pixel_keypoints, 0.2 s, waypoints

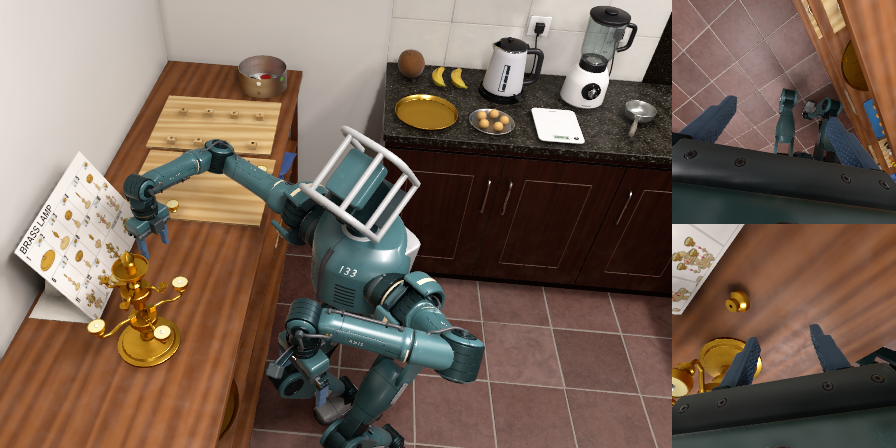R -502 64 1747, 1 75 66, 56 -55 62, 62. L -69 328 1318, -4 73 68, -63 -55 55, 110. Base. Camera 1407, 4 -73 -68

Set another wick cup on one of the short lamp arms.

R308490501310553500318522505 L467681500 B500500500
